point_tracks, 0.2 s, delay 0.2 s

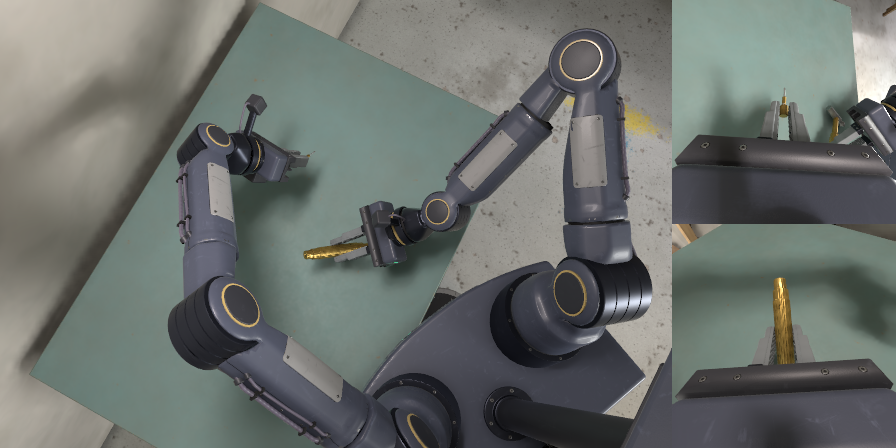R 8 49 1163, -80 31 50, -23 -95 22, 22. L -71 -121 1138, 59 -4 81, 72 48 -51, 12. Base. Camera 1212, 0 -22 -97
0: (393.4, 229.3, 1.103)
1: (341.7, 259.5, 1.159)
2: (336.5, 238.3, 1.168)
10: (250.9, 154.0, 1.041)
11: (302.5, 161.3, 1.130)
12: (290.8, 153.9, 1.146)
base: (0.000, 0.000, 0.000)

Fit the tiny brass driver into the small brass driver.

0: (393.6, 229.1, 1.102)
1: (340.5, 253.9, 1.160)
2: (338.0, 243.7, 1.165)
10: (228.2, 177.8, 1.024)
11: (282.9, 200.6, 1.103)
12: (277.1, 195.9, 1.117)
